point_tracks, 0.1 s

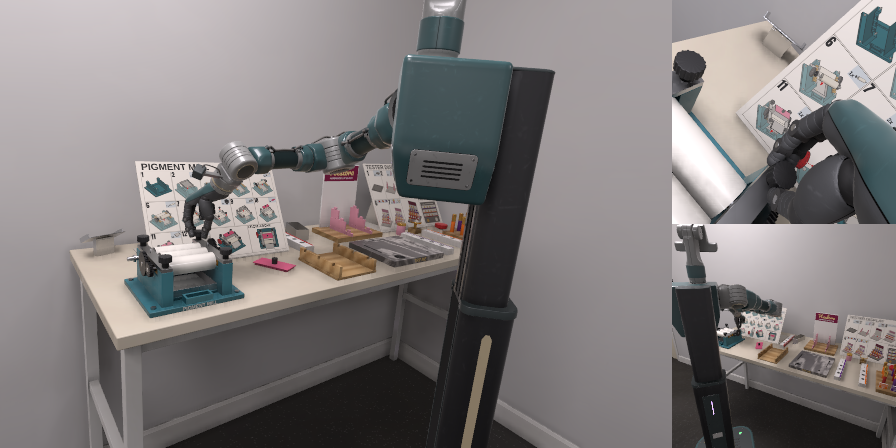R -348 22 1035, -11 97 21, -86 -20 46, 16, tips 11 31 124, 24 60 125, 8 64 125, -10 43 56, -22 42 51. Base. Camera 1213, 9 -97 -24
0: (199.7, 184.9, 1.009)
1: (202.7, 233.3, 1.026)
2: (192.6, 230.3, 1.043)
3: (0.011, 0.031, 0.124)
4: (0.024, 0.060, 0.125)
5: (0.008, 0.064, 0.125)
6: (-0.010, 0.043, 0.056)
7: (-0.022, 0.042, 0.051)
base: (0.000, 0.000, 0.000)

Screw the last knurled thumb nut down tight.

0: (199.5, 184.3, 1.010)
1: (200.4, 232.1, 1.030)
2: (195.2, 230.3, 1.041)
3: (0.027, 0.066, 0.107)
4: (0.021, 0.043, 0.118)
5: (0.005, 0.046, 0.117)
6: (-0.011, 0.042, 0.056)
7: (-0.021, 0.041, 0.051)
